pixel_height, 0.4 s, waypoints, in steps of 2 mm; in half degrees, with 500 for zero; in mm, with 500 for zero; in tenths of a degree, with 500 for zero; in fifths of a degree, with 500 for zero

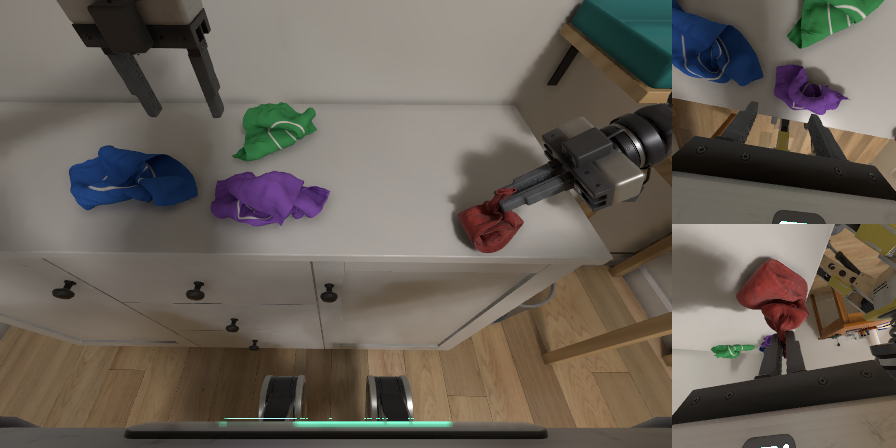R 246 301 261, -79 61 -9, 12 0 -99, 8. L -190 194 322, 0 100 0, 100 0 -2, 70. Base. Head 0 54. Camera 1176, 0 81 58, 100 0 0

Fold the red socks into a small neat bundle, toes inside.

R510202431498497519499 L182104491
